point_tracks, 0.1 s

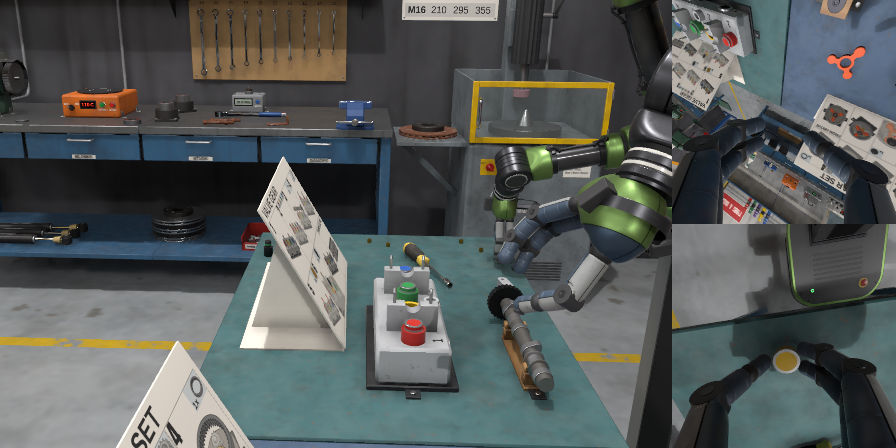R 402 64 1575, -1 95 32, -10 32 -94, 28, tips 0 -22 146, 12 22 147, -12 23 147. L 191 56 657, -60 56 56, -4 69 -72, 42, tips 0 30 145, 12 -29 147, -12 -29 147. Base. Camera 585, 1 -95 -32
0: (503.3, 202.0, 1.537)
1: (497.5, 245.5, 1.597)
2: (500.2, 252.4, 1.552)
3: (0.000, -0.022, 0.146)
4: (0.012, 0.022, 0.147)
5: (-0.012, 0.023, 0.147)
10: (622.5, 210.3, 0.589)
11: (527.3, 301.0, 0.634)
12: (516.8, 255.5, 0.679)
13: (0.000, 0.030, 0.145)
14: (0.012, -0.029, 0.147)
15: (-0.012, -0.029, 0.147)
base: (0.000, 0.000, 0.000)

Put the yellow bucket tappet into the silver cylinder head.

0: (503.3, 202.0, 1.537)
1: (498.0, 246.8, 1.588)
2: (499.6, 251.0, 1.561)
3: (0.000, -0.019, 0.145)
4: (0.012, 0.015, 0.147)
5: (-0.012, 0.016, 0.147)
10: (622.5, 210.3, 0.589)
11: (527.4, 301.1, 0.634)
12: (516.8, 255.6, 0.679)
13: (0.000, 0.031, 0.145)
